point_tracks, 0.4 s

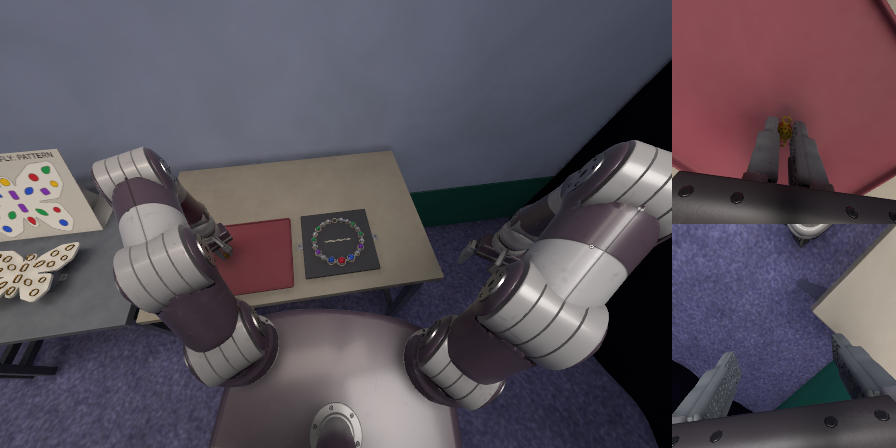R 417 123 701, 0 55 83, -87 -41 27, 94. L -379 102 830, 1 56 83, -73 57 -38, 15. Base. Camera 790, 0 -55 -83
0: (503.3, 245.8, 0.601)
1: (499.9, 274.7, 0.685)
2: (459.2, 256.7, 0.716)
10: (209.0, 234.6, 0.730)
11: (219.6, 256.0, 0.823)
12: (228.9, 249.7, 0.837)
base: (0.000, 0.000, 0.000)

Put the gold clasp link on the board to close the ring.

0: (503.4, 245.7, 0.601)
1: (499.9, 274.6, 0.686)
2: (459.3, 256.6, 0.716)
10: (231.3, 223.7, 0.732)
11: (239.1, 244.6, 0.828)
12: (248.0, 241.9, 0.834)
